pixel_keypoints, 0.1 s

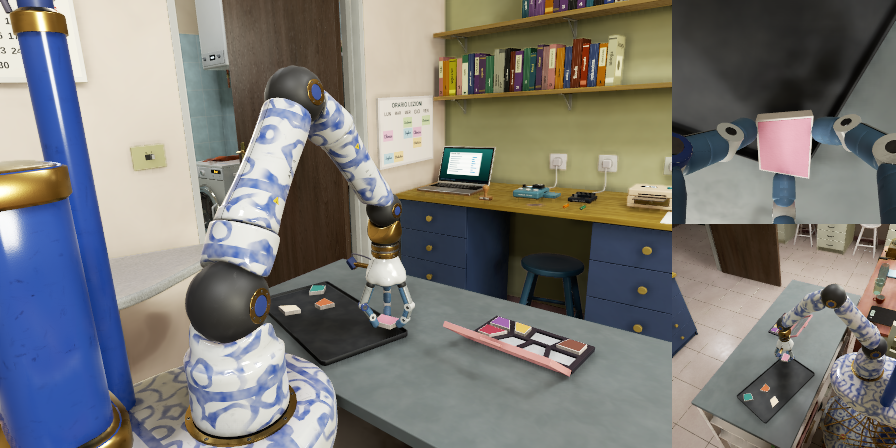R 114 210 1023, 6 96 26, 92 -15 37, 44, tips 0 -30 146, 27 15 146, -26 15 146. Base. Camera 506, -6 -97 -25

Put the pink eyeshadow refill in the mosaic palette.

R565550487557631490577624483t500502500i498499499m502499499 B500500500
